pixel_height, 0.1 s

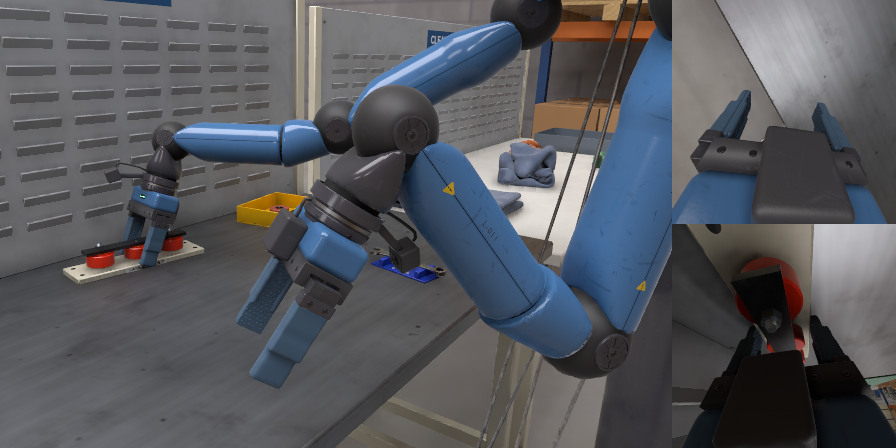R -366 372 1030, -27 92 -27, 70 0 -71, 70. L -62 251 470, -51 85 -14, -28 0 96, 90. Base. Camera 391, 1 28 96, 100 -2 0

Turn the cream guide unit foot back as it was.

R137252018500502500512 L260340140 B500500500
